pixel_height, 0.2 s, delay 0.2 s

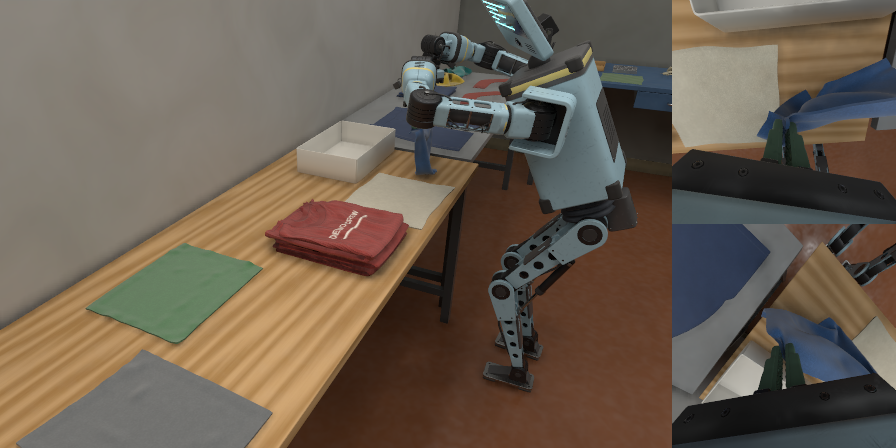R 368 562 2089, 0 100 0, 46 0 -89, 6. L 293 597 1875, -1 100 0, 70 0 72, 6. Base. Camera 813, 0 47 88, 100 0 0

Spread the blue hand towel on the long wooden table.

R436090289500515500499 L420111270500499500499 B500500500
